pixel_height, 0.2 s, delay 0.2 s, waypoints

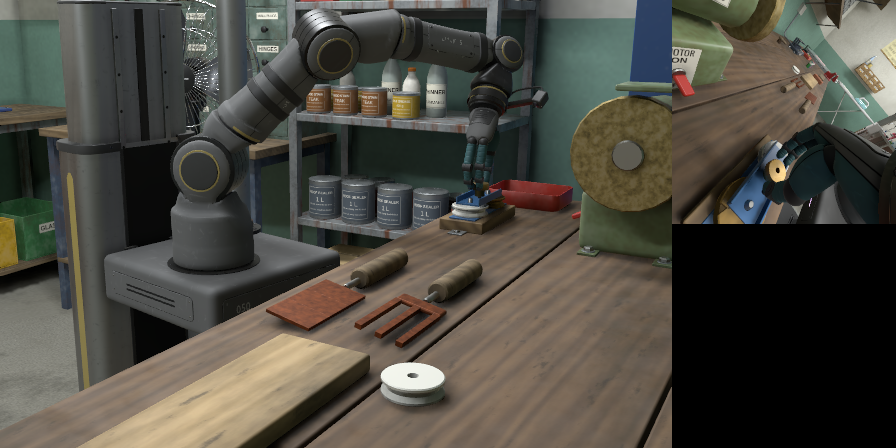R 234 242 1246, 0 100 0, -47 0 -88, 33, tips 12 17 104, 17 62 105, 3 62 105. Base. Camera 312, 0 25 97, 100 0 0

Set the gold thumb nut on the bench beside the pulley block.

R480181066500500500493t500501500i500497500m500499500 B500501500
